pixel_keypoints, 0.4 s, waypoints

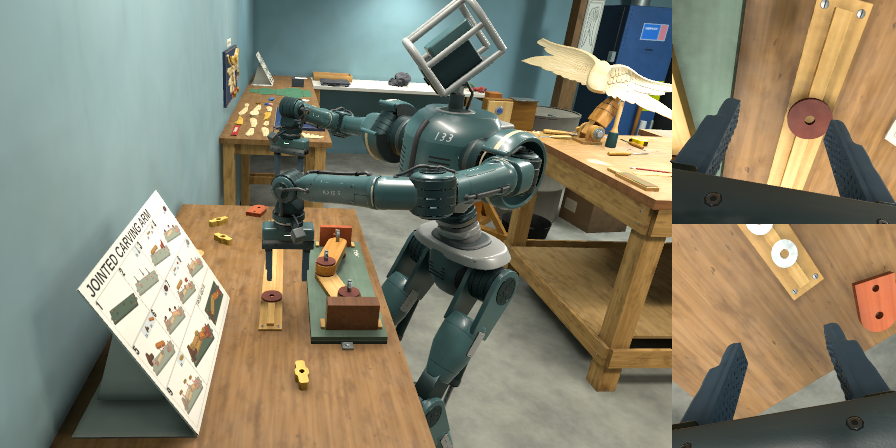R -149 -150 1586, -9 93 37, -94 -19 27, 60. L -110 114 1145, -6 93 37, -99 -2 -11, 66. Base. Camera 631, 6 -92 -38

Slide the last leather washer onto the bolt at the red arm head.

R454370500463430500440423500 L437511511416584511454584511 B500500500
